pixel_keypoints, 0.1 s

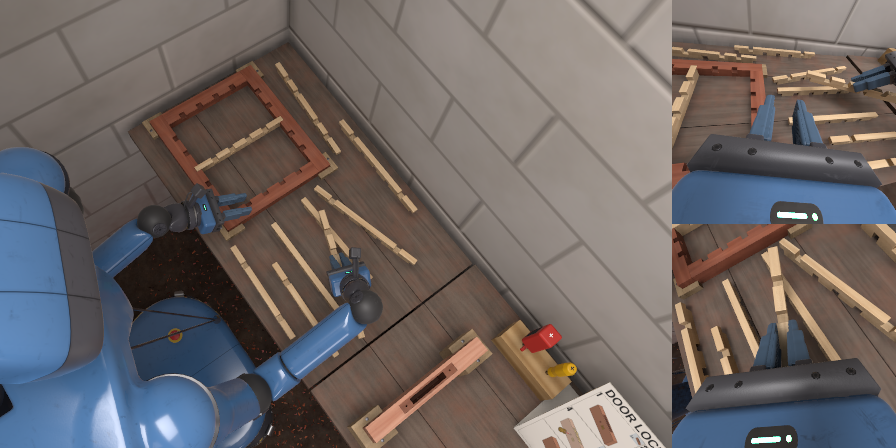R 5 93 1452, -27 -40 87, 95 -25 18, 15. L -231 -48 1422, 83 -19 53, 39 88 -29, 28. Base. Camera 1482, 9 -34 -94

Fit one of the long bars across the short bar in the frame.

R513601494500565497508563495 L362483500410482500404457500 B500500500
